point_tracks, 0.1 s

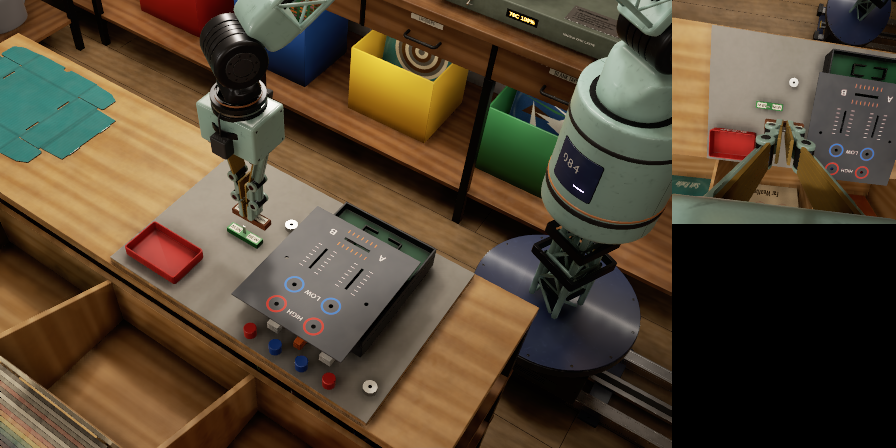R -157 -34 1353, -1 66 75, 82 44 -36, 5. Base. Camera 1154, 4 -66 -75
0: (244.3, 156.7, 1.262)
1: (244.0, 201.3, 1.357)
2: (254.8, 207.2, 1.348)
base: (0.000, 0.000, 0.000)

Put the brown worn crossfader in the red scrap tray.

0: (214.0, 157.3, 1.262)
1: (215.5, 202.5, 1.355)
2: (223.9, 207.3, 1.348)
